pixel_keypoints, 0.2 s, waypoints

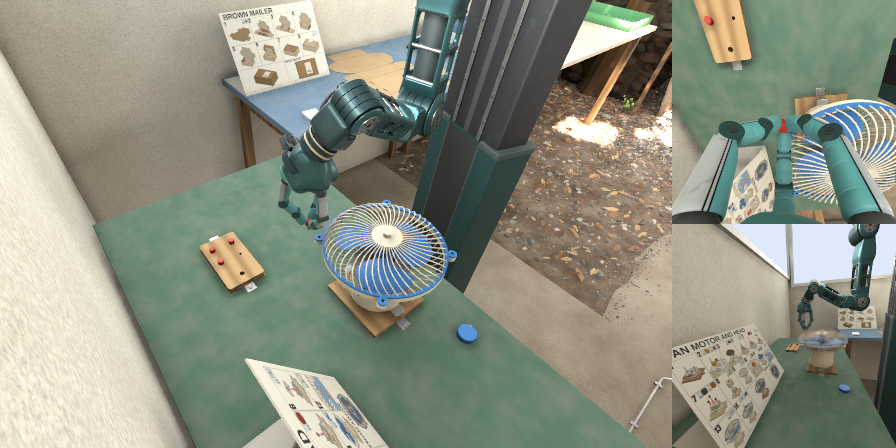R -52 -11 718, -5 72 69, 100 1 6, 8, tips 0 -13 152, 10 6 153, -11 7 152. Base. Camera 1479, 5 -72 -69

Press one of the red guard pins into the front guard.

R483414483477491486488491485t500511494i483491490m515490491 B500500500
